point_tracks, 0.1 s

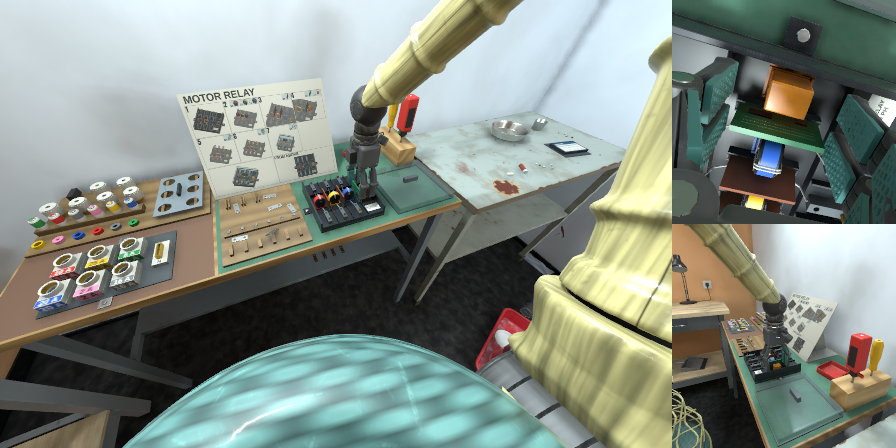R 76 -119 690, 0 67 74, 37 69 -62, 72. Camera 482, 0 -67 -74
0: (363.4, 148.7, 0.601)
1: (353.5, 176.1, 0.719)
2: (366.5, 193.5, 0.661)

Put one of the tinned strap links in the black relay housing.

0: (363.2, 142.4, 0.586)
1: (352.9, 171.5, 0.704)
2: (366.3, 188.8, 0.647)
